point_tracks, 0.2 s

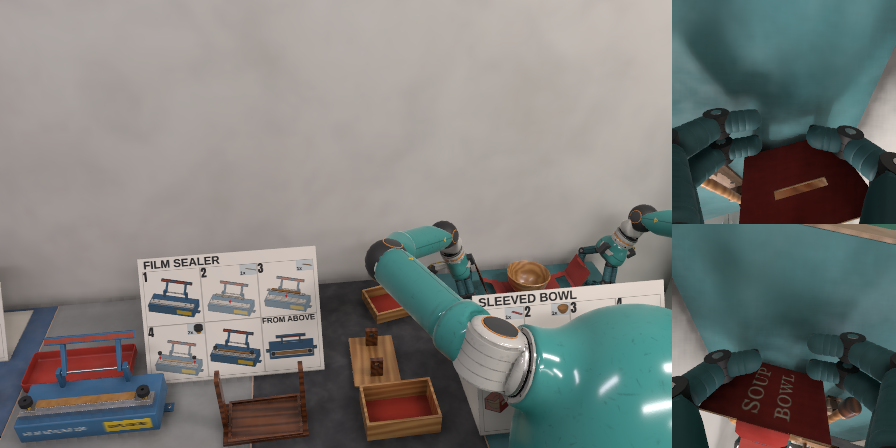R 693 151 1674, -41 70 58, 27 70 -66, 34, tips 0 -26 129, 12 25 131, -12 25 130. L 373 175 1658, 44 63 64, 7 -74 67, 34, tips 0 26 129, 12 -25 131, -12 -25 131. Base. Camera 1094, -3 -84 -55
0: (612.7, 247.8, 1.605)
1: (578.3, 269.9, 1.692)
2: (588.8, 284.6, 1.656)
3: (0.000, -0.026, 0.129)
4: (0.012, 0.025, 0.131)
5: (-0.012, 0.025, 0.130)
10: (456.5, 260.8, 1.581)
11: (469.1, 278.6, 1.676)
12: (470.7, 294.3, 1.640)
13: (0.000, 0.026, 0.129)
14: (0.012, -0.025, 0.131)
15: (-0.012, -0.025, 0.131)
base: (0.000, 0.000, 0.000)

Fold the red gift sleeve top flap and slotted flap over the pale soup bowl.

0: (608.6, 250.1, 1.606)
1: (573.7, 270.3, 1.698)
2: (586.1, 288.2, 1.655)
3: (0.000, -0.032, 0.129)
4: (0.012, 0.031, 0.131)
5: (-0.012, 0.031, 0.130)
10: (460.0, 262.4, 1.585)
11: (472.5, 278.5, 1.683)
12: (474.3, 297.6, 1.639)
13: (0.000, 0.032, 0.129)
14: (0.012, -0.031, 0.131)
15: (-0.012, -0.031, 0.131)
